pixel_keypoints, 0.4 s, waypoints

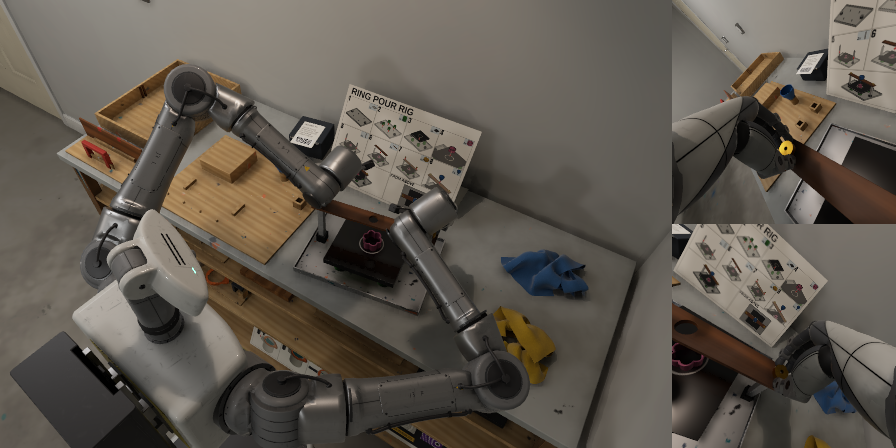R 236 22 1228, 1 64 77, 46 -69 56, 17, tips 16 36 133, 26 69 135, 7 68 134, -11 43 69. L -40 -68 1306, 0 64 77, 58 62 -52, 18, tips 16 -34 134, 26 -69 136, 7 -67 135, -11 -43 66. Base. Camera 2002, 0 -64 -77

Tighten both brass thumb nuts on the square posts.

R601462500590515505597508494t500513496i498492497m500494498r500501495 L483409500484464502483455498t500493498i499505498m500502499r500499497 B500500499
